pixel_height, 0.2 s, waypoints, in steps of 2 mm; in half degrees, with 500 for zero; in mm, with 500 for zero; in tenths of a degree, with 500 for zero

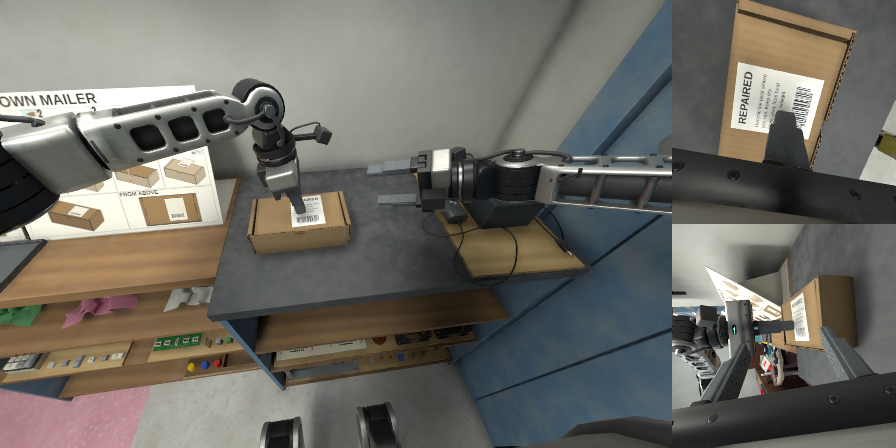R 83 270 359, -91 30 30, 36 92 17, 76. L -77 330 368, 18 98 3, 15 0 -99, 0. Base. Camera 1234, 0 72 69, 100 0 0

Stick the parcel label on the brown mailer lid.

R409172494534540481500 L297204454497500520500 B500500500
